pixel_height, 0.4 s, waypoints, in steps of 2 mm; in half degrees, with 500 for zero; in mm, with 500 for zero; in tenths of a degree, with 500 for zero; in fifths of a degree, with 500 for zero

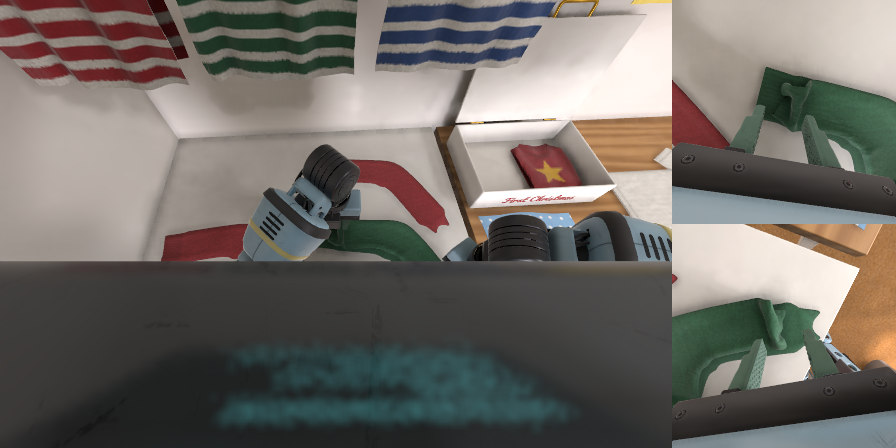R 251 539 140, 0 100 0, 56 0 -83, 46. L -7 539 288, 0 100 9, 100 0 0, 46. Base. Head 0 62. Camera 728, 0 88 47, 100 0 0

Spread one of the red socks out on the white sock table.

R441230088500506500500 L333178086520505500500 B500500500
